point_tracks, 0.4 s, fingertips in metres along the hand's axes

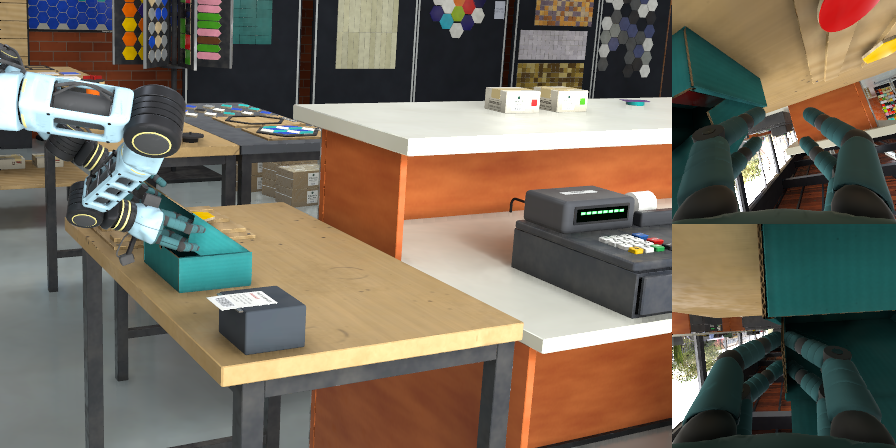R -274 24 1937, 82 27 50, -43 -27 86, 0, tips 19 -8 130, 19 6 130, -19 8 131, -19 -6 130. L -393 -65 2176, 77 50 39, -12 -49 86, 38, tips 19 27 131, 19 -27 131, -19 -33 130, -19 26 131. Base. Camera 581, 4 -97 -24
0: (136.1, 218.6, 1.877)
1: (194.9, 237.1, 1.928)
2: (191.7, 234.2, 1.945)
3 thumb: (0.019, -0.008, 0.130)
4 index: (0.019, 0.006, 0.130)
5 middle: (-0.019, 0.008, 0.131)
6 ring: (-0.019, -0.006, 0.130)
10: (106.6, 164.5, 2.129)
11: (154.8, 186.9, 2.201)
12: (153.9, 199.5, 2.151)
13 thumb: (0.019, 0.027, 0.131)
14 index: (0.019, -0.027, 0.131)
15 middle: (-0.019, -0.033, 0.130)
16 ring: (-0.019, 0.026, 0.131)
base: (0.000, 0.000, 0.000)

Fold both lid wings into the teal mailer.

0: (136.8, 219.1, 1.876)
1: (195.6, 237.5, 1.928)
2: (192.4, 234.5, 1.945)
3 thumb: (0.019, 0.002, 0.126)
4 index: (0.019, -0.005, 0.125)
5 middle: (-0.019, -0.008, 0.122)
6 ring: (-0.019, 0.006, 0.124)
10: (159.4, 147.1, 2.151)
11: (200.8, 182.1, 2.209)
12: (186.8, 197.8, 2.171)
14 index: (0.019, -0.028, 0.131)
15 middle: (-0.019, -0.027, 0.131)
16 ring: (-0.019, 0.027, 0.130)
